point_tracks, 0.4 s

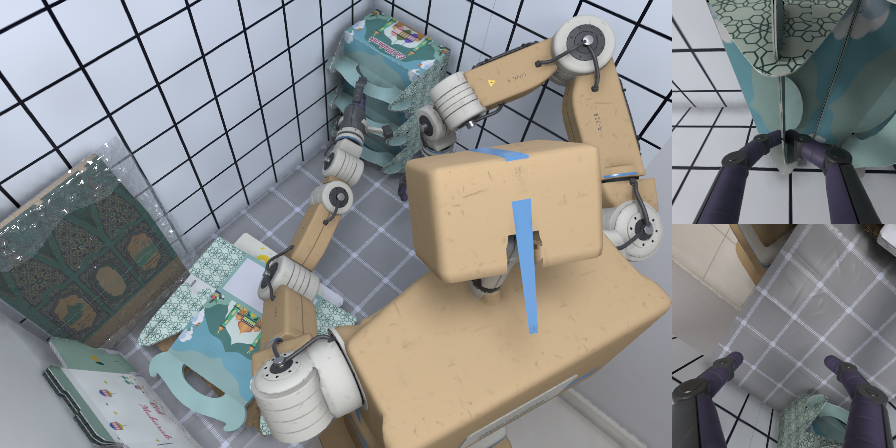R 204 -57 1102, 7 56 83, -99 -8 14, 95, tips 0 -56 146, 0 55 147. L 62 -314 1158, 20 -85 48, 6 50 86, 0, tips 0 7 145, 0 -6 146. Base. Camera 1850, -3 -53 -85
0: (434.5, 159.9, 1.003)
1: (456.4, 198.5, 1.094)
2: (402.7, 194.7, 1.110)
3: (0.000, -0.056, 0.146)
4: (0.000, 0.055, 0.147)
10: (352.5, 124.8, 1.100)
11: (362.5, 87.9, 1.167)
12: (362.4, 81.4, 1.149)
13: (0.000, 0.007, 0.145)
14: (0.000, -0.006, 0.146)
base: (0.000, 0.000, 0.000)

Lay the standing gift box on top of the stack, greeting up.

0: (434.5, 159.9, 1.003)
1: (456.4, 198.5, 1.094)
2: (402.9, 194.7, 1.110)
10: (352.6, 124.8, 1.100)
11: (362.6, 93.5, 1.182)
12: (362.3, 75.4, 1.134)
13: (0.000, 0.032, 0.145)
14: (0.000, -0.030, 0.146)
